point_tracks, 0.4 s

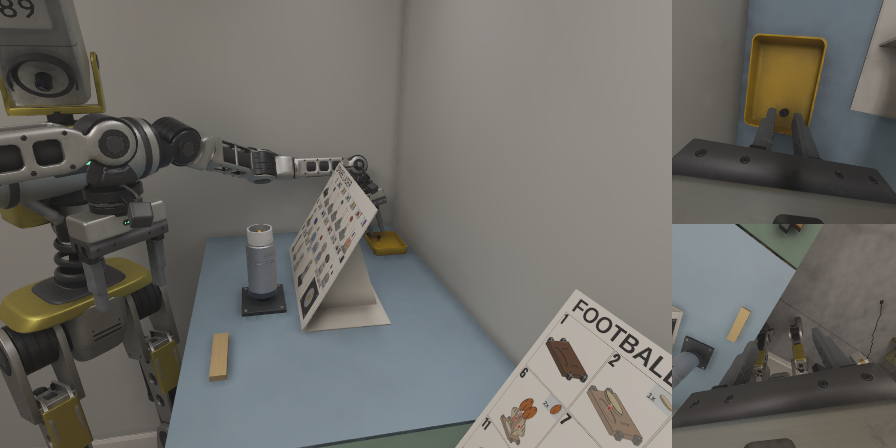R -287 92 612, 0 94 35, -54 29 -79, 75. L 126 18 1355, 32 94 13, -95 32 -1, 23. Base. Camera 1397, 1 -93 -35
0: (116.2, 207.1, 0.569)
1: (160.1, 275.0, 0.649)
2: (98.0, 303.0, 0.574)
10: (363.6, 192.1, 1.339)
11: (368.9, 231.0, 1.354)
12: (382.1, 226.5, 1.355)
base: (0.000, 0.000, 0.000)

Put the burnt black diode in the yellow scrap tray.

0: (116.1, 207.2, 0.569)
1: (160.1, 275.0, 0.649)
2: (97.9, 303.0, 0.574)
10: (364.3, 170.5, 1.316)
11: (369.7, 210.3, 1.330)
12: (383.1, 205.8, 1.331)
